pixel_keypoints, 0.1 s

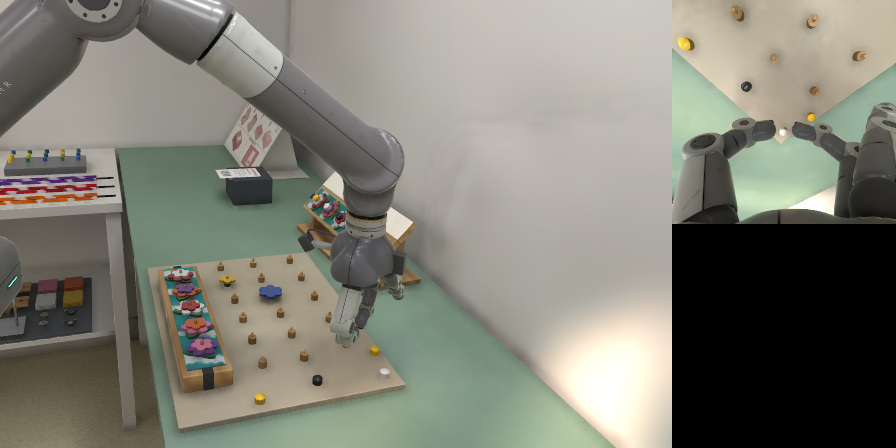R 32 169 932, -6 91 41, 38 -35 85, 19, tips 0 -22 157, 30 118 163, 0 20 160, -30 125 157. Base. Camera 585, 7 -92 -38

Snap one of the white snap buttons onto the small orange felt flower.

R537565495527673498535656493t500500500i500507494m500500499r500500500 B500500500
